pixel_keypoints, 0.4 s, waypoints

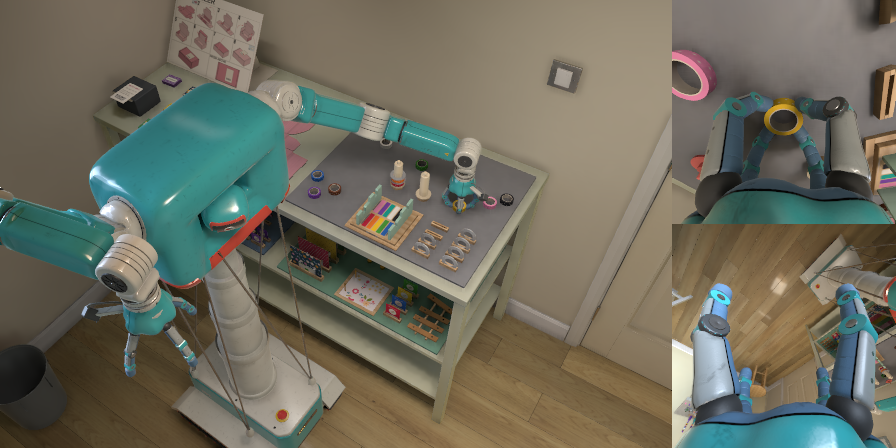R -301 200 1079, 3 66 75, 58 -63 52, 126, tips 0 -73 123, 72 0 123, 0 72 123, -72 0 123. L 380 -59 1920, 4 66 75, -18 75 -64, 35, tips 0 24 123, 25 0 123, 0 -24 122, -23 0 122. Base. Camera 1443, -3 -66 -75

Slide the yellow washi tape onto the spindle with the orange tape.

R308612500i500500500r500500500 L626417492621467494622453490t500488495i483500493m500518492r517500493 B500500500
